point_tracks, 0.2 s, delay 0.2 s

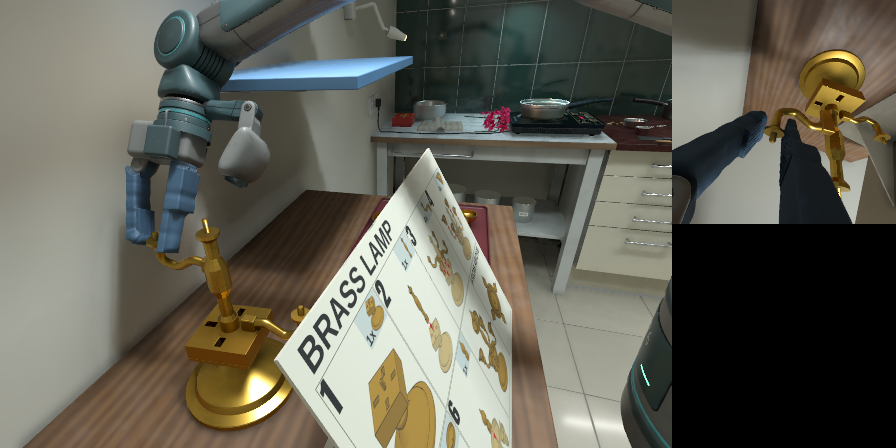R -213 24 447, -13 99 -8, 98 11 -19, 23. Base. Camera 412, -5 -89 -45
0: (179.4, 148.1, 0.456)
1: (148.9, 239.9, 0.451)
2: (179.5, 244.0, 0.443)
base: (0.000, 0.000, 0.000)

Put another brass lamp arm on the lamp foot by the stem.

0: (171.2, 179.0, 0.464)
1: (147.7, 271.6, 0.447)
2: (161.7, 273.1, 0.443)
